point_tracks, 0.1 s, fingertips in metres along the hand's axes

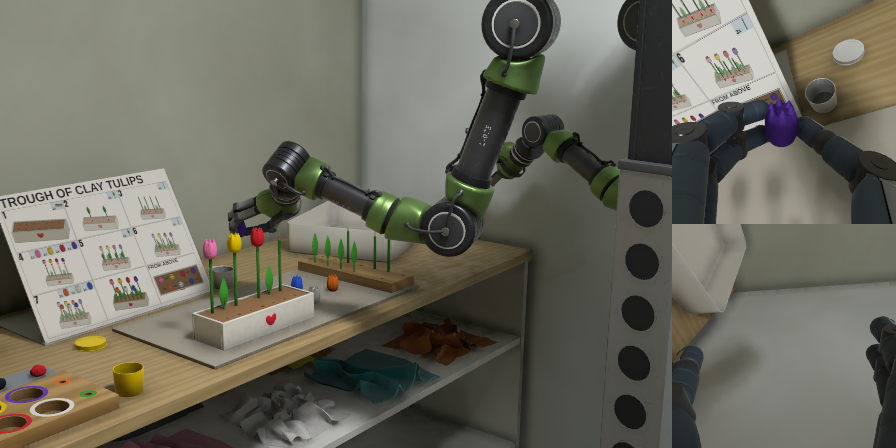R 353 -162 2246, -60 -7 80, -8 -99 -14, 126, tips 0 -75 146, 12 74 147, -12 74 147. L -199 9 1893, -69 45 57, 72 31 63, 18, tips 0 17 144, 12 -20 146, -12 -18 147. Base. Camera 611, 0 -97 -23
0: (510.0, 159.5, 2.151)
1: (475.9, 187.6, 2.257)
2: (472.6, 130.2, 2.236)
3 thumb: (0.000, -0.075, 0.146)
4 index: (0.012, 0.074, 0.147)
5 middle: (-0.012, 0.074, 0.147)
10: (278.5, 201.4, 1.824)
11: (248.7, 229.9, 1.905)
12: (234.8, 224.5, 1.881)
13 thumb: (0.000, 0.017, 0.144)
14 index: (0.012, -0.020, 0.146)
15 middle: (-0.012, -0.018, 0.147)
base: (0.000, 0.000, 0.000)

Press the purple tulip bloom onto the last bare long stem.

0: (510.2, 159.4, 2.150)
1: (476.0, 187.6, 2.256)
2: (472.8, 130.1, 2.236)
10: (293.8, 204.5, 1.783)
11: (257.1, 224.6, 1.863)
12: (249.2, 222.5, 1.847)
13 thumb: (0.000, -0.011, 0.130)
14 index: (0.012, 0.005, 0.135)
15 middle: (-0.012, 0.011, 0.134)
